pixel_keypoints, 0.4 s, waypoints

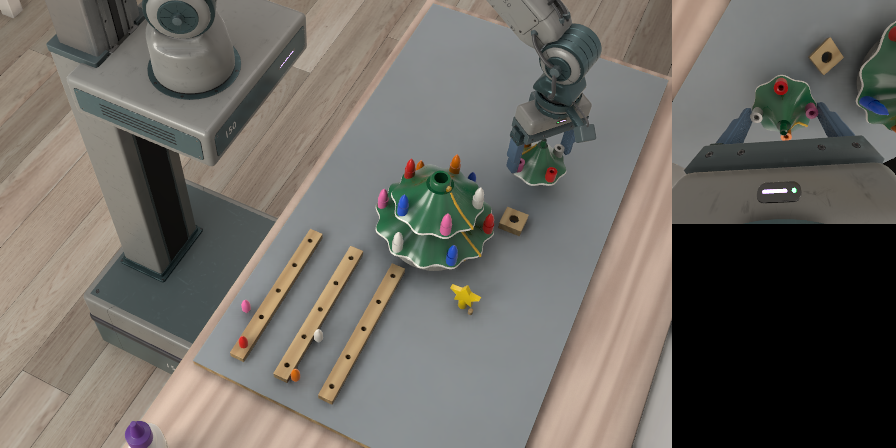R 339 -115 1395, 0 59 81, -92 32 -23, 92. Base. Camera 1155, 0 -58 -81

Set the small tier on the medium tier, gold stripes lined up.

R699304444693351460675419436 B500500500
